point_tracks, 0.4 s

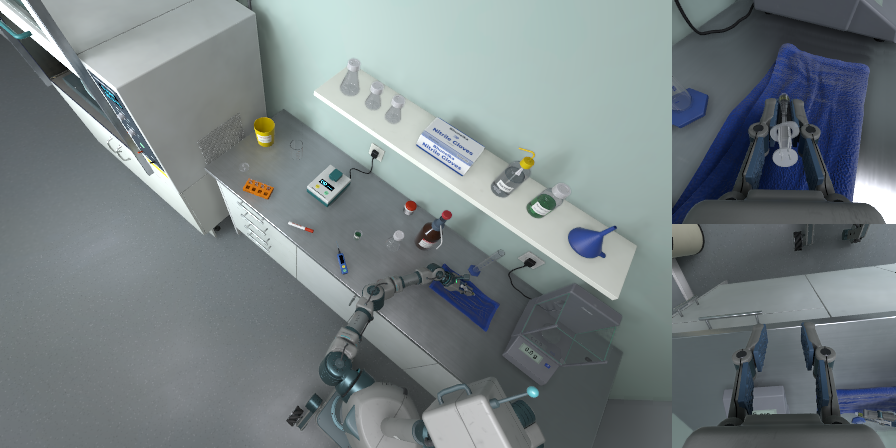R 554 697 1217, -11 45 89, -72 -65 24, 36. L 630 320 1549, 82 47 32, -30 84 -46, 13. Base. Camera 1502, 11 -45 -89
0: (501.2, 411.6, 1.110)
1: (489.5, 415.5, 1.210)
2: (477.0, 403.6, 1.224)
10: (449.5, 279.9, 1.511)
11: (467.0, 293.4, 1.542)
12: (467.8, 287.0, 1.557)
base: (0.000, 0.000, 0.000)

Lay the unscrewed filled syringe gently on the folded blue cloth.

0: (501.3, 411.6, 1.110)
1: (489.5, 415.5, 1.210)
2: (477.0, 403.6, 1.224)
10: (448.8, 280.6, 1.516)
11: (466.3, 293.6, 1.548)
12: (467.0, 288.2, 1.561)
